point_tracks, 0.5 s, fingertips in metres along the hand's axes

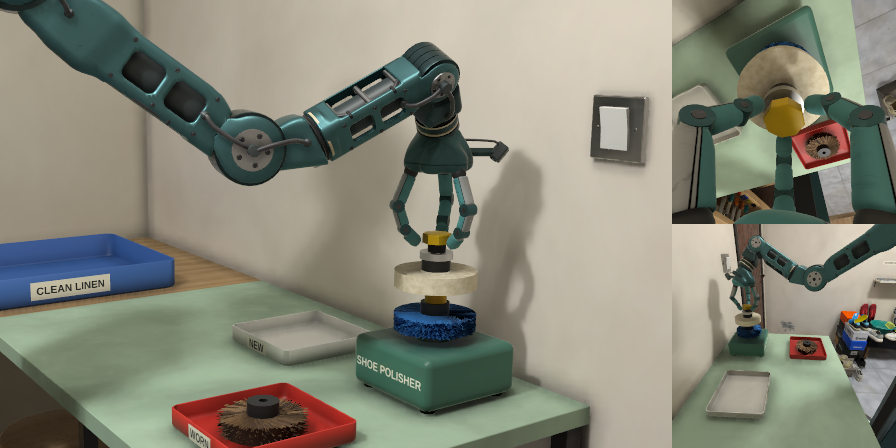R 144 17 1362, -1 99 17, -33 15 -93, 46, tips 0 -31 152, 27 16 152, -27 15 152. Base. Camera 479, 1 -99 -17
0: (437.7, 151.0, 1.343)
1: (440.5, 230.9, 1.393)
2: (429.7, 238.4, 1.332)
3 thumb: (0.000, -0.031, 0.152)
4 index: (0.027, 0.016, 0.152)
5 middle: (-0.027, 0.015, 0.152)
base: (0.000, 0.000, 0.000)

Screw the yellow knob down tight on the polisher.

0: (437.8, 150.5, 1.341)
1: (424.0, 230.5, 1.389)
2: (447.6, 237.6, 1.336)
3 thumb: (0.000, -0.027, 0.153)
4 index: (0.023, 0.014, 0.153)
5 middle: (-0.023, 0.013, 0.153)
